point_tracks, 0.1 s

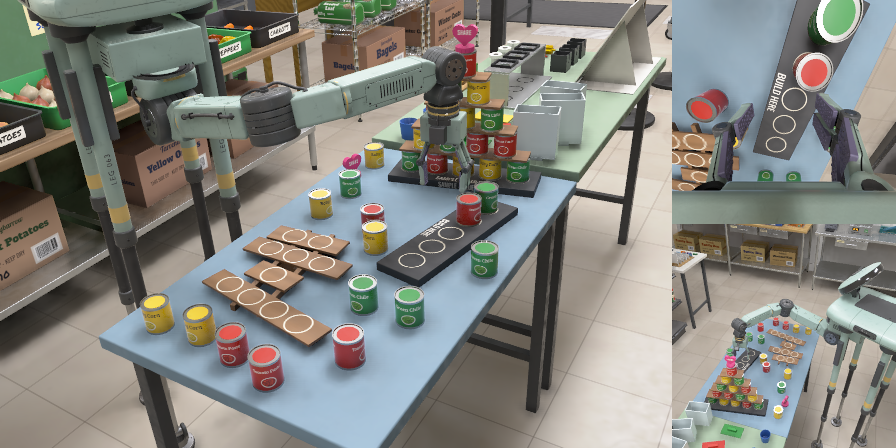R 230 -94 1447, 8 87 48, 90 14 -41, 76. Base. Camera 769, -8 -87 -48
0: (442.5, 125.7, 1.389)
1: (421.3, 176.3, 1.466)
2: (465.1, 181.4, 1.427)
base: (0.000, 0.000, 0.000)

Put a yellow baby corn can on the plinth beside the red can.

0: (431.1, 125.6, 1.381)
1: (409.0, 178.0, 1.452)
2: (454.5, 180.2, 1.425)
